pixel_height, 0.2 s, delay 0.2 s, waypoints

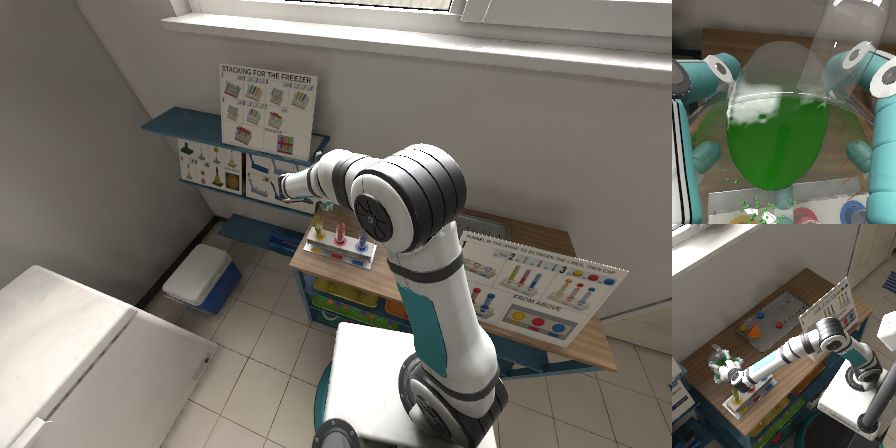R -7 571 615, 44 61 66, 44 49 -75, 107, tips 0 -59 146, 55 -19 146, 36 48 147, -39 52 147, -58 -19 146. Base. Camera 818, 0 79 61, 100 0 0

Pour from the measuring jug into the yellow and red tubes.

R333186248501500500485t500535491i451513482m473458483r528456486l549517483 B500500500
